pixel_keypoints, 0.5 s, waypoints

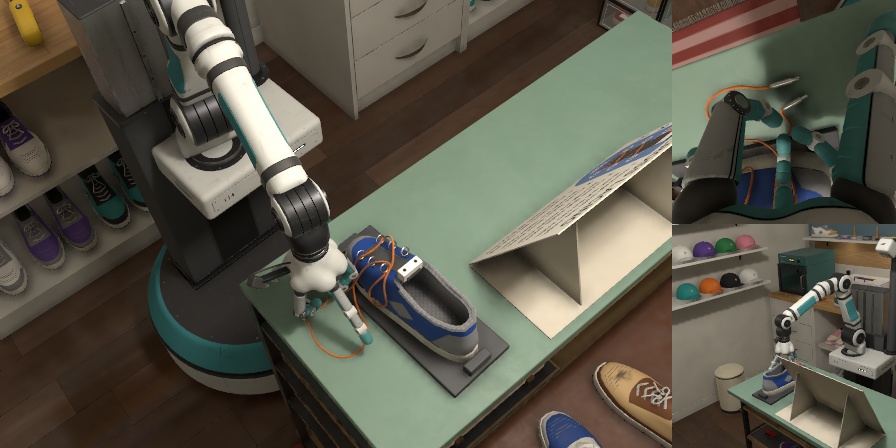R -23 127 1251, 11 60 79, 53 -71 46, 18, tips 0 -17 133, 110 -35 132, 10 13 132, -10 14 133, -113 -37 129. Base. Camera 1114, -8 -58 -81

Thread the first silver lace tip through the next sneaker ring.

R467563517469630517482603518t500500500i503499497m501500499r499501500l500500500 B500500500
